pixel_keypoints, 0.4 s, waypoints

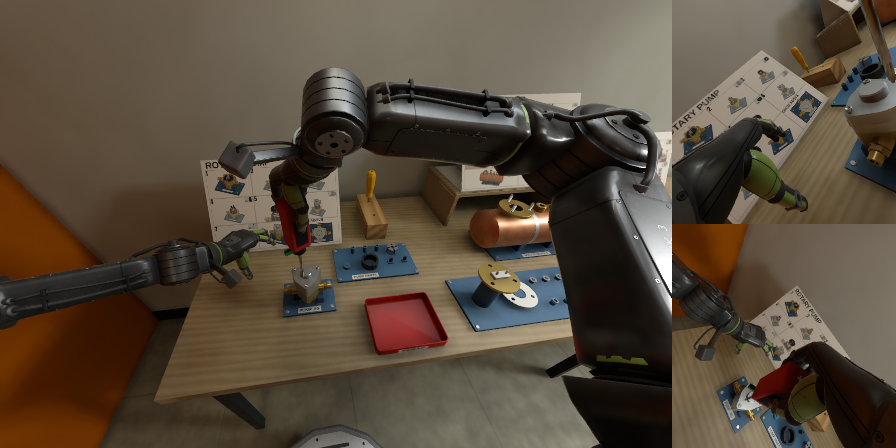R -77 -10 412, 0 76 65, -61 -51 60, 36, tips 16 21 124, 22 72 126, 4 72 126, -13 64 121, -28 87 110. L -209 93 617, 14 51 85, -40 81 -42, 92, tips 15 7 124, 24 -101 125, 7 -101 125, -10 -40 66, -22 -39 59. Base. Head -8 40. Camera 560, 0 -76 -65

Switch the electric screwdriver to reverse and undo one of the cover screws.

R451404481467505495455489474t504538485i499475493m500486496l500502499 L401519501413575503433525498t500500500m500500500r500500500l500500499 B500500500
